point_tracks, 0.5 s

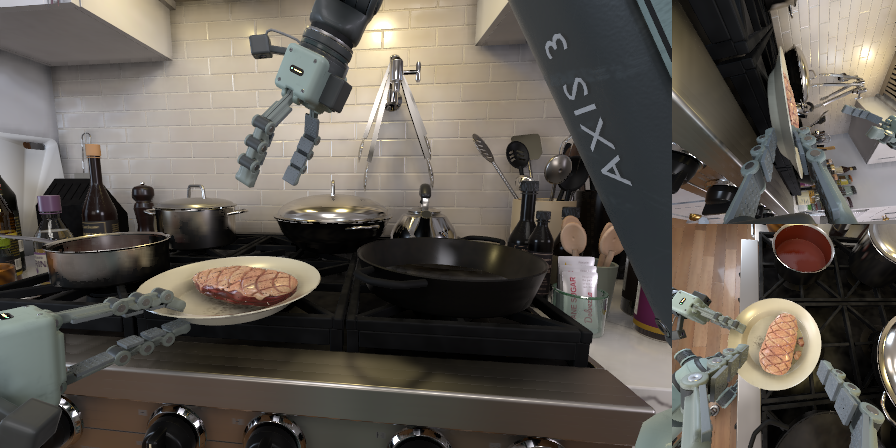R -89 -64 438, -44 85 30, 37 -13 92, 98. L -197 108 376, 53 -7 85, 1 -100 -9, 23. Camera 227, 0 -99 -14
0: (306.6, 92.4, 0.403)
1: (243.7, 176.2, 0.384)
2: (291.6, 176.6, 0.492)
10: (33.7, 357.0, 0.274)
11: (168.0, 296.2, 0.374)
12: (169.3, 331.8, 0.377)

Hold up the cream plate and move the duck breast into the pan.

0: (306.7, 92.1, 0.402)
1: (243.6, 176.1, 0.383)
2: (291.7, 176.5, 0.492)
10: (33.5, 358.5, 0.274)
11: (167.6, 287.5, 0.372)
12: (169.8, 341.3, 0.378)
